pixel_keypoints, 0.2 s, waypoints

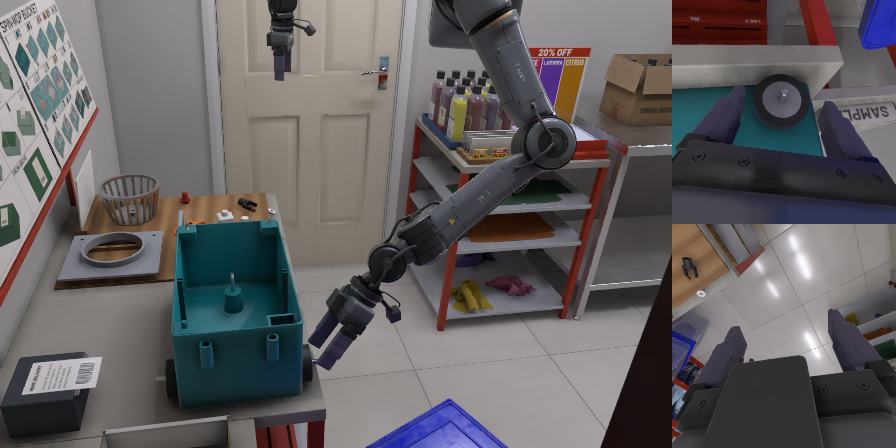R -162 -463 1782, -4 88 48, 13 -47 87, 94. L -28 239 1102, -59 81 7, 21 23 -95, 82. Base. Camera 795, 4 -88 -48

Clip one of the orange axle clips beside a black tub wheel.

R446212500 L526582485494676484483643486 B500500500
